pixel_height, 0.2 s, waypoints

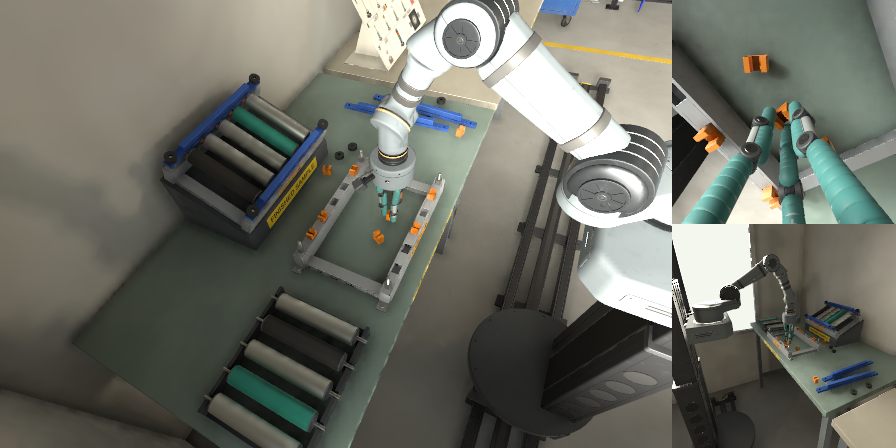R 71 755 591, 1 100 0, -95 1 31, 19. Base. Camera 799, -8 80 60, 100 10 0

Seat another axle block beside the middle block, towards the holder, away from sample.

R393212066500468500492
